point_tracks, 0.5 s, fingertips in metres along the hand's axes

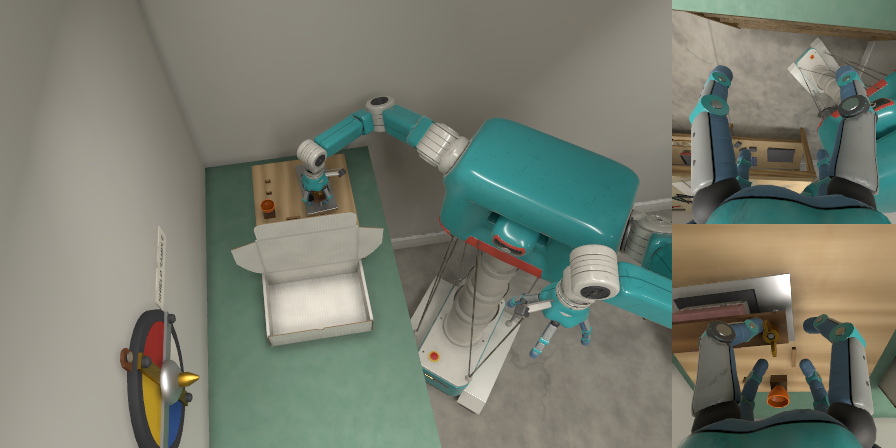R -65 -95 1652, 3 53 85, -61 68 -40, 60, tips 0 -37 123, 36 0 123, 0 36 123, -37 0 123. L 410 189 958, 3 53 85, -85 -44 30, 126, tips 0 73 123, 73 0 123, 0 -73 123, -73 0 123. Base. Camera 2310, -2 -53 -85
0: (313.1, 172.6, 1.550)
1: (323.0, 186.8, 1.668)
2: (308.1, 202.6, 1.636)
3 thumb: (0.000, -0.037, 0.123)
4 index: (0.036, 0.000, 0.123)
5 middle: (0.000, 0.036, 0.123)
6 ring: (-0.037, 0.000, 0.123)
10: (570.3, 295.5, 0.856)
11: (510.9, 302.3, 0.980)
12: (584.6, 339.7, 0.936)
13 thumb: (0.000, 0.073, 0.123)
14 index: (0.073, 0.000, 0.123)
15 middle: (0.000, -0.073, 0.123)
16 ring: (-0.073, 0.000, 0.123)
base: (0.000, 0.000, 0.000)

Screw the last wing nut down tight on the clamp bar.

0: (313.5, 181.4, 1.532)
1: (322.0, 194.5, 1.652)
2: (309.7, 212.0, 1.616)
6 ring: (-0.036, 0.000, 0.123)
10: (570.5, 295.4, 0.856)
11: (511.1, 302.2, 0.980)
12: (584.7, 339.6, 0.936)
